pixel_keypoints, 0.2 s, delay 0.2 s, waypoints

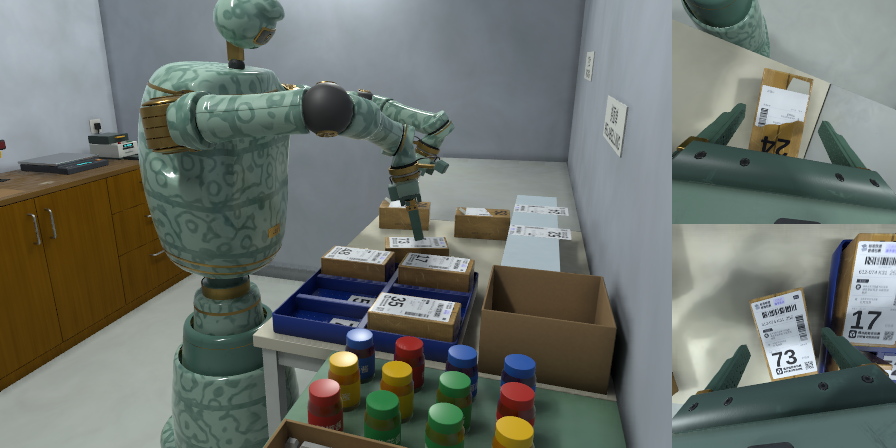R 190 8 1210, 25 93 27, -10 30 -95, 100. L 210 -97 1537, -38 85 36, 23 -30 93, 102. Base. Camera 475, -2 -95 -30

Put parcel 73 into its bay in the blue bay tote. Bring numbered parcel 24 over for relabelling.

R569460510578518510581544511 L584423513568468512564484513 B500500500
